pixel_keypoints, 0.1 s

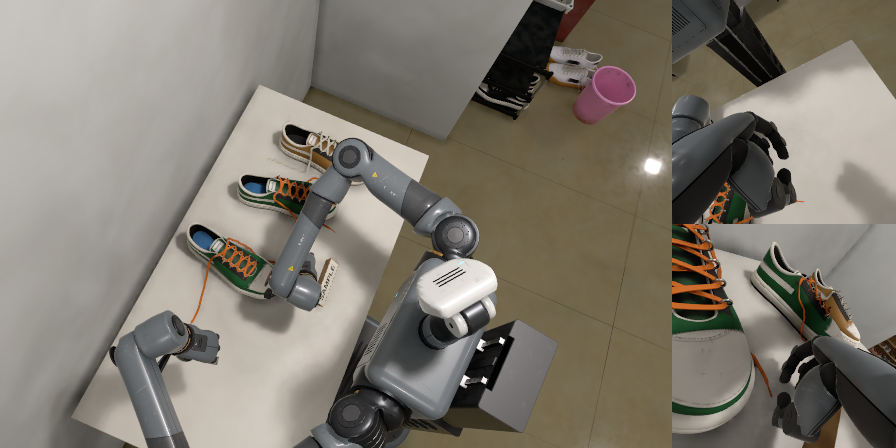R -111 136 1472, -11 34 93, 3 -94 35, 4, tips 18 32 107, 25 61 109, 6 44 74, -13 40 66. L -327 295 1179, -47 27 84, -88 -20 -43, 4, tips 18 -32 108, 25 -61 109, 6 -44 75, -13 -40 67. Base. Camera 1452, 11 -34 -93

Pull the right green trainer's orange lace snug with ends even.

R462550495460577495461560497t500500500i500500500m500499500r500500500 L370687500t500500500i500500500m500500499r500500499 B500500500
